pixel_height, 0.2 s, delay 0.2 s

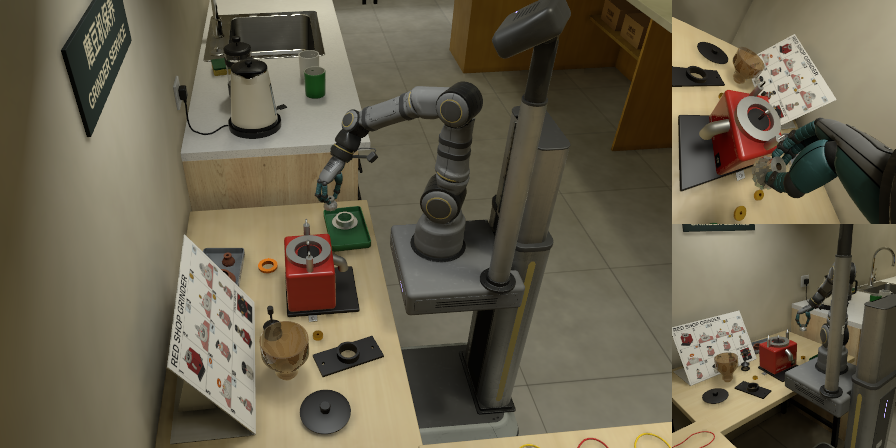R -29 1005 1383, 0 100 1, -77 1 -64, 16, tips 13 23 104, 20 51 105, 5 53 105. Base. Camera 1252, -1 62 78, 100 1 0

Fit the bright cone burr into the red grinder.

R309215264499464500486t502517495i499492498m499491496 B500500500
